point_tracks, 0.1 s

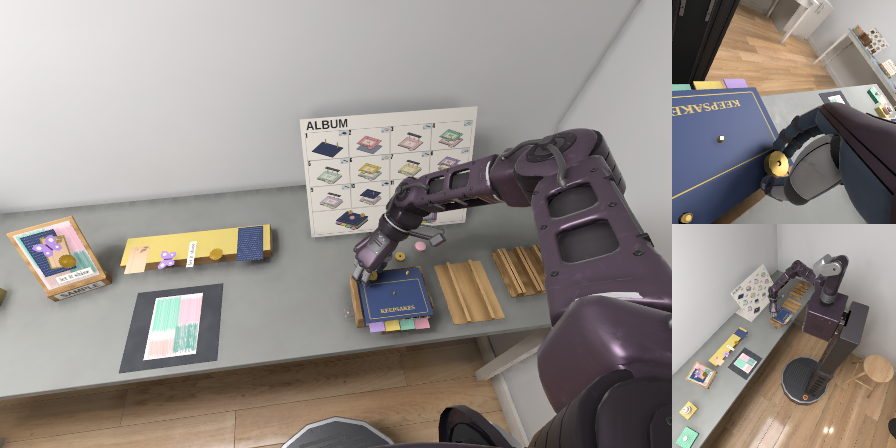R 79 109 717, 0 58 81, -79 50 -36, 28, tips 13 19 104, 20 59 105, 5 60 105, -8 34 55, -18 33 50. Base. Camera 1575, 0 -59 -81
0: (377.4, 243.9, 0.619)
1: (379.7, 267.4, 0.725)
2: (363.0, 279.6, 0.708)
3: (0.013, 0.019, 0.104)
4: (0.020, 0.059, 0.105)
5: (0.005, 0.060, 0.105)
6: (-0.008, 0.034, 0.055)
7: (-0.018, 0.033, 0.050)
base: (0.000, 0.000, 0.000)

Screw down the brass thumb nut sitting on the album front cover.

0: (376.2, 243.9, 0.620)
1: (373.9, 266.2, 0.728)
2: (367.7, 281.1, 0.707)
3: (0.013, 0.023, 0.104)
4: (0.020, 0.054, 0.105)
5: (0.005, 0.055, 0.105)
6: (-0.009, 0.034, 0.055)
